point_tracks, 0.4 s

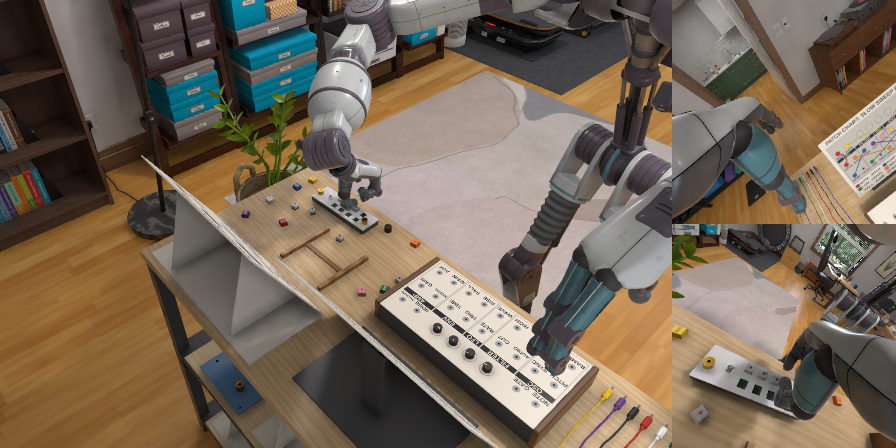R 60 -50 1413, 1 75 66, 79 -41 46, 4, tips 24 41 133, 26 76 136, 9 54 93. L 267 96 574, 1 75 66, 86 -35 38, 119, tips 22 14 152, 30 -130 154, 6 -130 154. Base. Camera 936, -1 -75 -66
0: (359.8, 164.0, 1.334)
1: (355.1, 205.0, 1.407)
2: (362.4, 201.3, 1.418)
3: (0.024, 0.041, 0.133)
4: (0.026, 0.076, 0.136)
5: (0.009, 0.054, 0.093)
10: (634.9, 229.8, 0.495)
11: (638.6, 290.1, 0.601)
12: (546.5, 345.6, 0.548)
13: (0.022, 0.014, 0.152)
14: (0.030, -0.130, 0.154)
15: (0.006, -0.130, 0.154)
base: (0.000, 0.000, 0.000)

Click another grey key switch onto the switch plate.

0: (361.7, 165.9, 1.353)
1: (357.0, 206.2, 1.426)
2: (364.3, 202.5, 1.437)
3: (0.024, 0.040, 0.133)
5: (0.009, 0.055, 0.092)
10: (634.9, 228.6, 0.495)
11: (638.7, 289.2, 0.601)
12: (546.6, 344.6, 0.548)
